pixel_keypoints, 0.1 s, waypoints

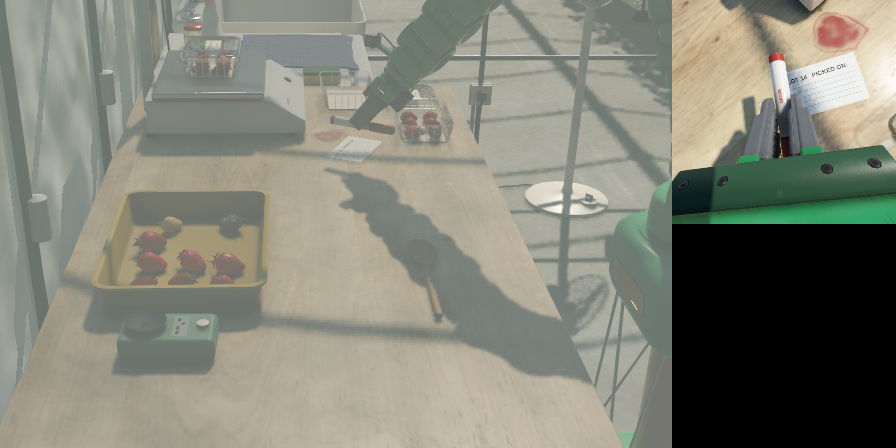R 49 -204 1905, -54 56 63, 49 -39 78, 16. Camera 745, 1 -90 -44

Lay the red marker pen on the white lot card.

R556283515519344517525339513
